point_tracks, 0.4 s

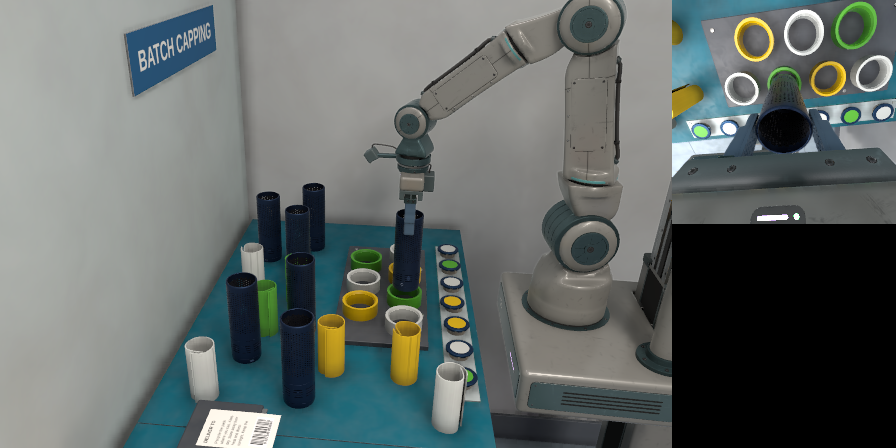R 156 -4 1274, 0 90 43, 14 -43 89, 59. Base. Camera 756, 0 -90 -43
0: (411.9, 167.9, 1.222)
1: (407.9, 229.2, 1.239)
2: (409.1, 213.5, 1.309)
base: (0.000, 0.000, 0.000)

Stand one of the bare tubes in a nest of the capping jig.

0: (410.1, 185.1, 1.240)
1: (406.2, 244.5, 1.260)
2: (407.4, 229.7, 1.324)
